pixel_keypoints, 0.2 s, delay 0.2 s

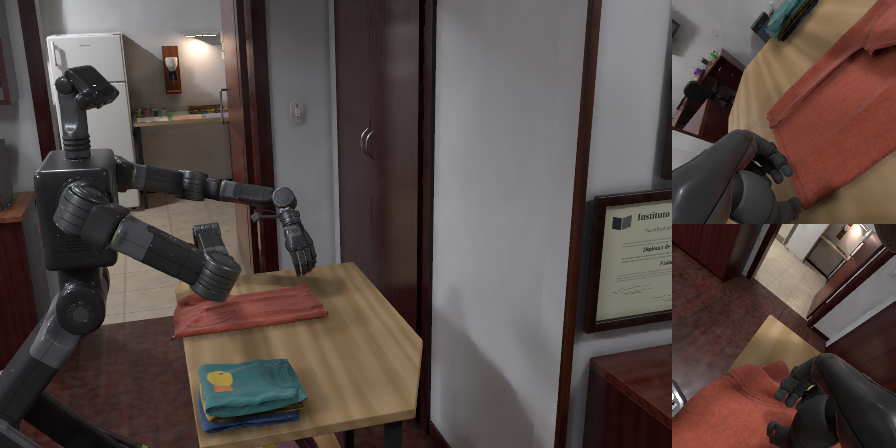R -383 191 2048, 2 96 29, -24 -28 93, 24, tips 15 27 124, 21 66 126, 4 67 125, -13 67 121, -28 69 109. L -115 140 2156, 16 93 32, -28 -27 92, 24, tips 15 -27 125, 21 -67 125, 4 -66 125, -13 -67 121, -28 -68 110. Base. Camera 834, -3 -95 -30

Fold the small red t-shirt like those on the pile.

R365525522367585524367579520t500500500i500501500m500500501r501500500l500500500 L456516501460566503465575499t500500500m500500500r500500500l500500500 B500500500
